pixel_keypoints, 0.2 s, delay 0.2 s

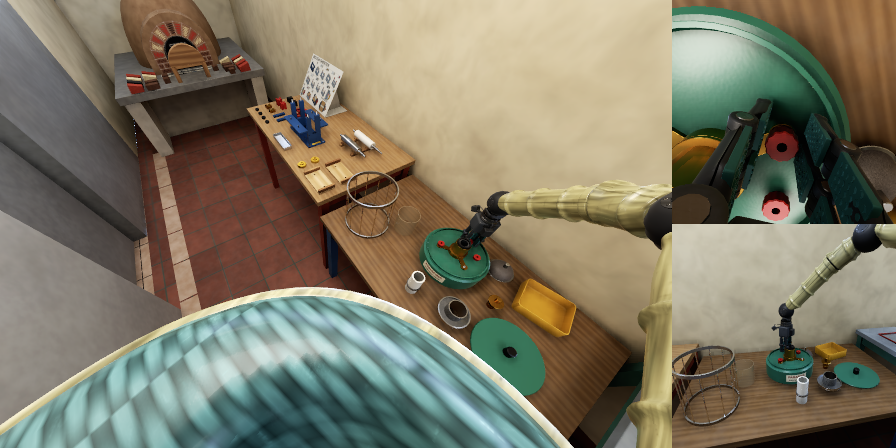R 577 68 963, 0 60 80, 99 9 -6, 32. Base. Camera 1623, 0 -61 -80

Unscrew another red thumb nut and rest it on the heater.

R649498498629516510638530485
